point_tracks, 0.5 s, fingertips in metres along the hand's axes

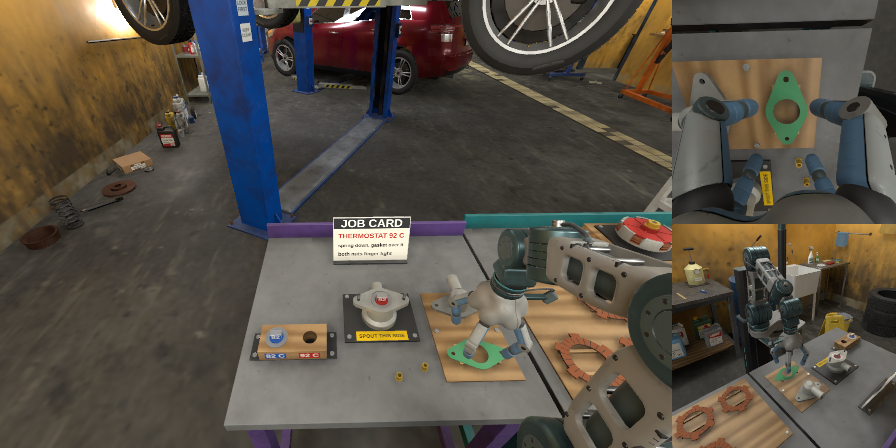R 328 250 676, 0 79 61, -71 43 -56, 96, tips 0 -57 157, 57 0 157, 0 58 157, -58 0 157. Base. Camera 1557, 0 -79 -61
0: (498.0, 300.0, 0.602)
1: (490.9, 318.0, 0.708)
2: (468.2, 350.8, 0.644)
3 thumb: (0.000, -0.057, 0.157)
4 index: (0.057, 0.000, 0.157)
5 middle: (0.000, 0.058, 0.157)
6 ring: (-0.058, 0.000, 0.157)
base: (0.000, 0.000, 0.000)

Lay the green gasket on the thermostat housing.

0: (502.6, 305.0, 0.604)
1: (494.1, 321.8, 0.711)
2: (473.2, 355.8, 0.644)
5 middle: (0.000, 0.057, 0.157)
6 ring: (-0.057, 0.000, 0.157)
